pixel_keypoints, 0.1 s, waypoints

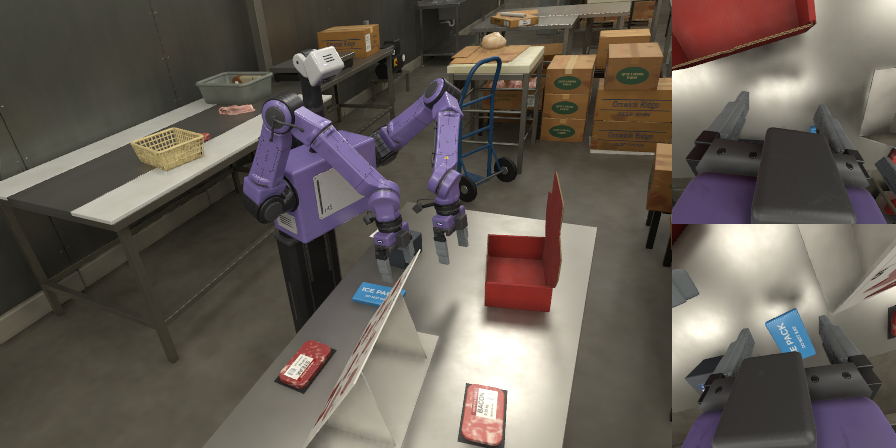R 170 120 1281, 23 89 39, -66 43 -61, 94. L 330 75 1324, 22 89 39, -66 43 -61, 94. Base. Camera 883, -12 -86 -49

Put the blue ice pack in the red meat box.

R554506501574549501550580501 L611481501607552502626525499 B483500472
